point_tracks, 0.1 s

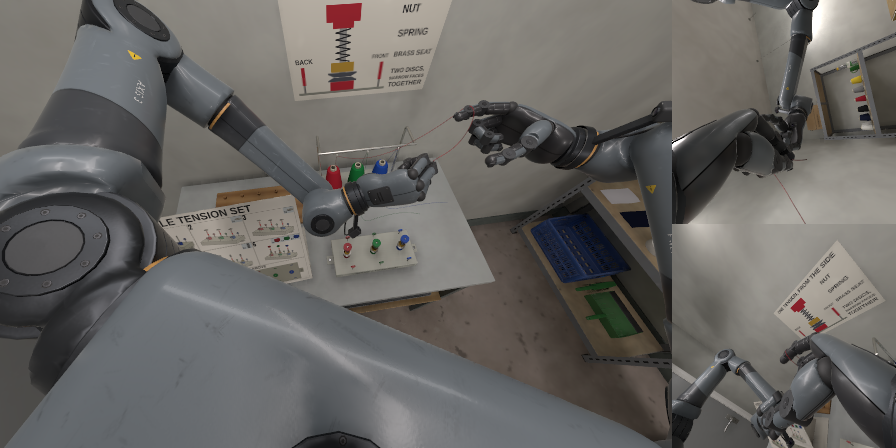R 223 -135 360, -94 32 -9, -32 -83 45, 50, tips 17 1 124, 28 91 125, 6 44 75, -13 40 67. L 173 -112 432, 67 -65 34, -60 -22 77, 0, tips 16 -42 124, 24 -50 125, 6 -44 69, -13 -41 61. Base. Head 22 62. Camera 742, 0 -47 -88
0: (541.2, 116.6, 0.370)
1: (489.4, 153.0, 0.344)
2: (462.9, 123.5, 0.375)
3: (0.017, 0.001, 0.124)
4: (0.028, 0.091, 0.125)
5: (0.006, 0.044, 0.075)
6: (-0.013, 0.040, 0.067)
10: (388.2, 203.8, 0.391)
11: (420.9, 164.3, 0.440)
12: (430.4, 164.5, 0.425)
13: (0.016, -0.042, 0.124)
14: (0.024, -0.050, 0.125)
15: (0.006, -0.044, 0.069)
16: (-0.013, -0.041, 0.061)
base: (0.000, 0.000, 0.000)
head: (0.380, 1.083)

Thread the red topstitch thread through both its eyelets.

0: (551.7, 107.8, 0.371)
1: (494.7, 152.1, 0.362)
2: (469.0, 124.1, 0.393)
4: (0.027, 0.091, 0.125)
6: (-0.013, 0.040, 0.066)
10: (386.9, 203.6, 0.392)
11: (418.2, 166.0, 0.446)
12: (427.7, 165.9, 0.430)
13: (0.017, -0.048, 0.123)
14: (0.023, -0.045, 0.123)
15: (0.006, -0.044, 0.070)
16: (-0.013, -0.042, 0.061)
